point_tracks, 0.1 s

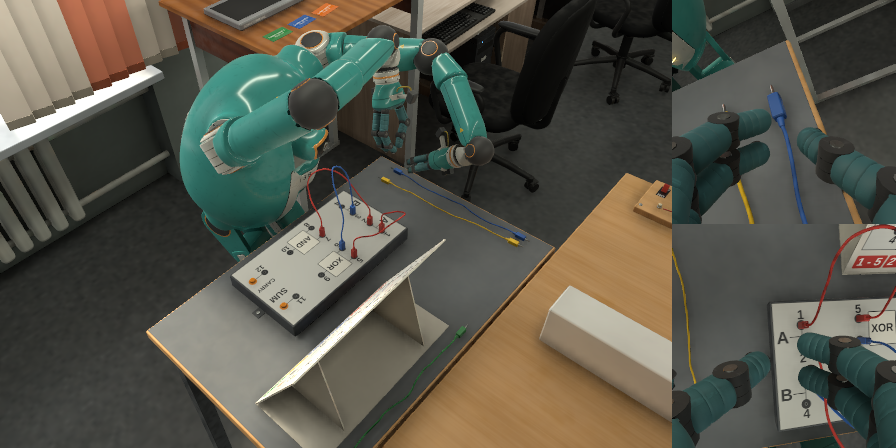R 137 -189 1369, 15 90 40, -70 38 -61, 17, tips 0 -17 145, 12 16 147, -12 16 147. L 228 -164 1631, -55 7 83, 83 -11 55, 16, tips 0 17 145, 12 -16 146, -12 -16 146. Base. Camera 1109, -5 -70 -71
0: (387.2, 92.7, 1.321)
1: (397.8, 140.8, 1.380)
2: (388.0, 145.4, 1.358)
3: (0.000, -0.017, 0.145)
4: (0.012, 0.016, 0.147)
5: (-0.012, 0.016, 0.147)
10: (445.6, 157.9, 1.531)
11: (420.4, 164.7, 1.641)
12: (410.9, 165.4, 1.621)
13: (0.000, 0.017, 0.145)
14: (0.012, -0.016, 0.146)
15: (-0.012, -0.016, 0.146)
base: (0.000, 0.000, 0.000)

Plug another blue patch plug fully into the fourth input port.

0: (387.2, 92.7, 1.321)
1: (397.9, 140.7, 1.380)
2: (387.9, 145.4, 1.358)
10: (443.0, 157.2, 1.536)
11: (417.9, 164.1, 1.646)
12: (408.3, 164.9, 1.626)
13: (0.000, 0.016, 0.145)
15: (-0.012, -0.017, 0.147)
